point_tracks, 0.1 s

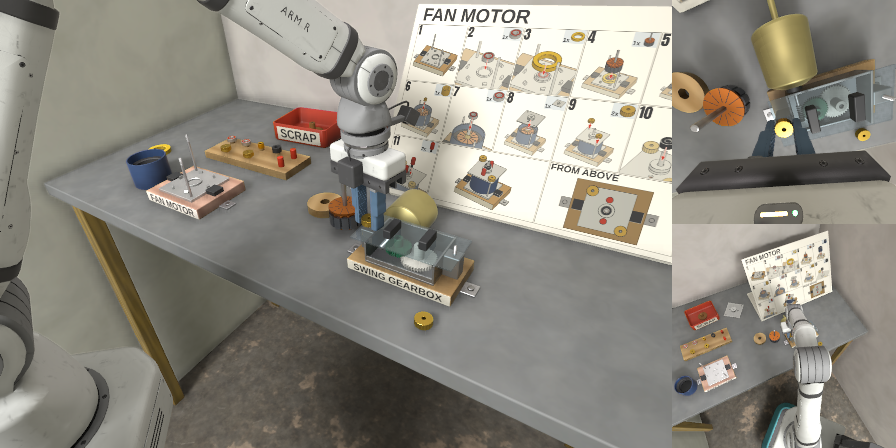R 53 -10 692, 8 83 56, 69 36 -63, 24. Base. Camera 461, -8 -82 -56
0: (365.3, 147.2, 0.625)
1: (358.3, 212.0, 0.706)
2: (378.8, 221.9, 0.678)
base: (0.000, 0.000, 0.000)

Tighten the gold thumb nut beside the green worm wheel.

0: (365.3, 145.7, 0.625)
1: (360.6, 211.8, 0.703)
2: (376.4, 219.4, 0.681)
